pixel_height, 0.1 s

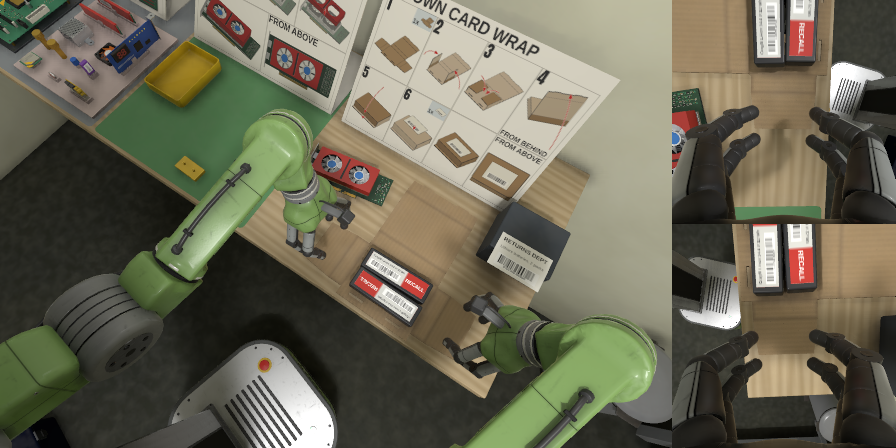R 241 653 46, -23 96 17, 58 0 82, 56, tips 18 -36 147, 18 36 146, -18 36 146, -18 -35 146. L -9 654 222, 23 96 -17, -57 -1 -82, 55, tips 18 35 146, 18 -36 146, -18 -36 147, -18 35 146. Base. Camera 717, 2 94 35, 100 -2 0

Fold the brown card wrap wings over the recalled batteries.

R467334037495499494501t500500500i500499500m500500500r500500500 L321236036504499506501t500500500i500500500m500500500r500499500 B500500500
